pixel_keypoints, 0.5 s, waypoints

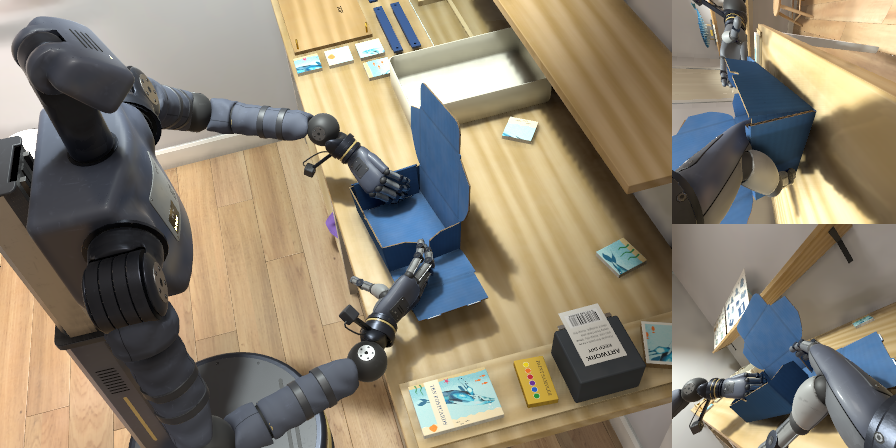R 101 72 1453, -20 -60 77, 87 -47 -14, 96, tips 15 -29 113, 21 122 114, 4 122 115, -12 123 111, -28 118 92. L 141 -72 1678, 79 28 54, -22 -70 68, 12, tips 14 -31 124, 20 -60 124, 4 -56 125, -13 -55 121, -27 -56 109. Base. Camera 2030, -13 -65 -75

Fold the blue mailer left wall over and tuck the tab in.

R568613502526572502578531502t500500500i500499501m500500500r500500499l500501499 L519427500558444497561455500t501499500i501499500m500500500r500500500l500500500 B500500500
